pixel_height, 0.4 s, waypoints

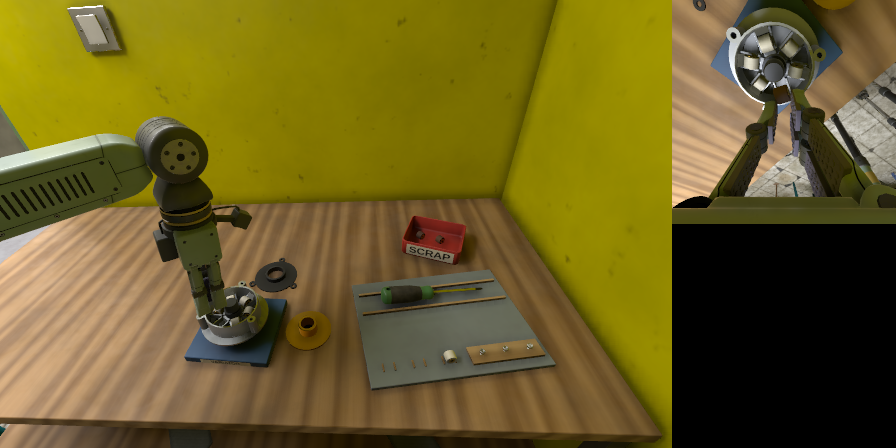R -230 388 352, -8 99 -8, 57 -2 -82, 13. Base. Camera 511, -3 58 81, 100 6 0

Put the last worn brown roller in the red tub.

R286260134525490481497 B500500500
